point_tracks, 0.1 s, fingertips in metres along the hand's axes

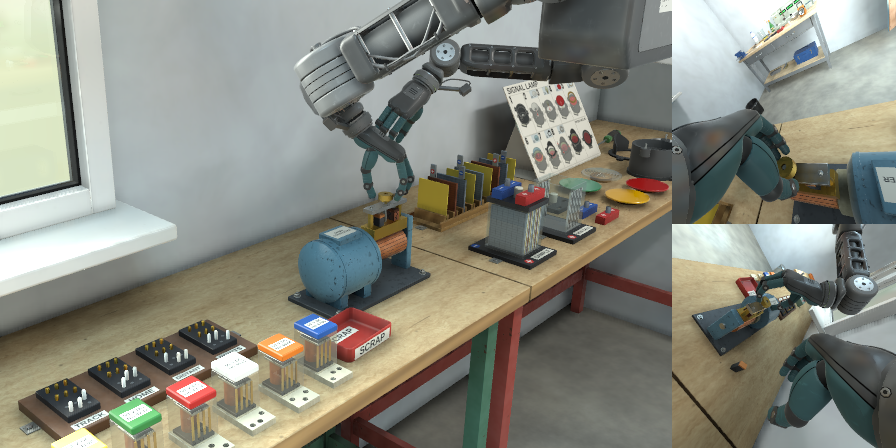R 133 -194 1793, -37 78 50, -54 26 -80, 46, tips 15 16 124, 21 77 125, 4 77 125, -12 78 122. L 101 -63 1592, 0 93 36, -98 -7 18, 37, tips 15 -21 124, 21 -73 126, 4 -73 125, -12 -73 122. Base. Camera 707, 2 -93 -36
0: (414.4, 94.2, 1.733)
1: (399.1, 136.8, 1.820)
2: (385.5, 141.6, 1.767)
3 thumb: (0.015, 0.016, 0.124)
4 index: (0.021, 0.077, 0.125)
5 middle: (0.004, 0.077, 0.125)
6 ring: (-0.012, 0.078, 0.122)
10: (385.4, 135.2, 1.549)
11: (370.4, 191.2, 1.597)
12: (398.0, 192.9, 1.587)
13 thumb: (0.015, -0.021, 0.124)
14 index: (0.021, -0.073, 0.126)
15 middle: (0.004, -0.073, 0.125)
16 ring: (-0.012, -0.073, 0.122)
base: (0.000, 0.000, 0.000)

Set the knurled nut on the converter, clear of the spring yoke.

0: (414.4, 94.2, 1.733)
1: (399.1, 136.8, 1.820)
2: (385.5, 141.6, 1.766)
4 index: (0.021, 0.078, 0.125)
10: (385.3, 135.0, 1.551)
11: (372.3, 189.0, 1.610)
12: (394.9, 194.8, 1.577)
15 middle: (0.004, -0.074, 0.125)
